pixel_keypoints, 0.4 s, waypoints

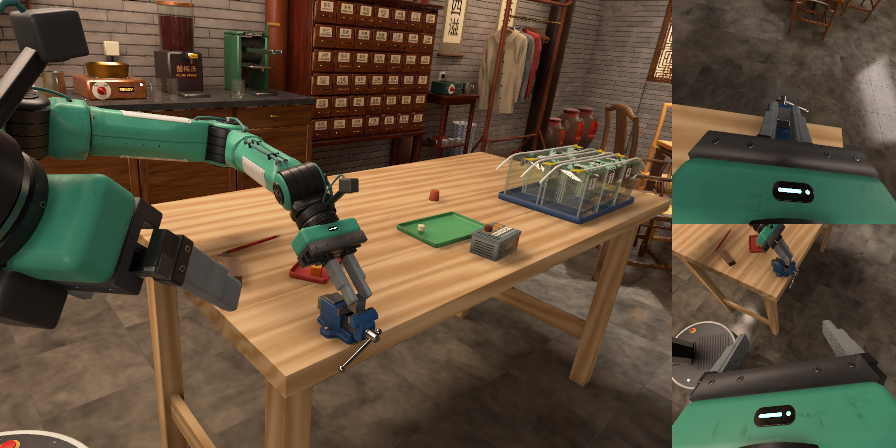R -131 44 331, 26 40 88, 96 2 -29, 110. L 33 108 737, 45 83 -33, -77 18 -61, 19. Camera 448, 6 -93 -37

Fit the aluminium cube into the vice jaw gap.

R161487500 L483515508513610510523605494
